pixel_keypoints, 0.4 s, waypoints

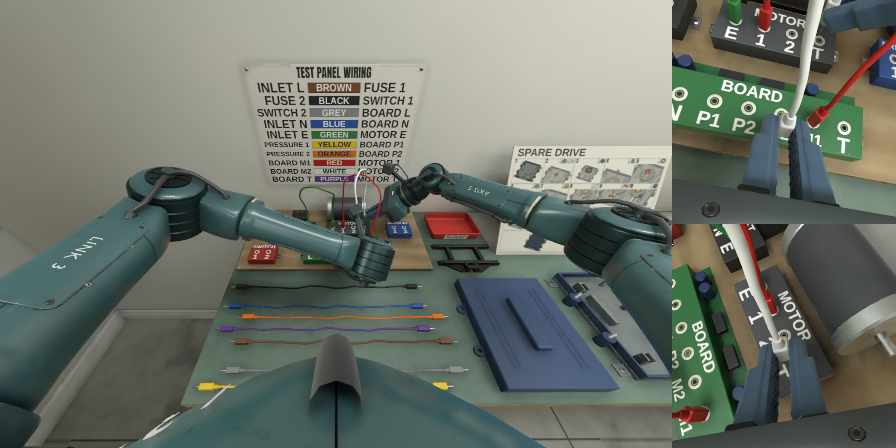R 91 -23 655, -69 40 61, 24 -66 71, 10. L 58 64 566, 0 4 100, 100 0 0, 10. Base. Head 0 43. Camera 517, 0 -73 -68

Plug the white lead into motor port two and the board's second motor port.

R554460517520492521522485510 L526532545525528536517528536 B500500500 E500500
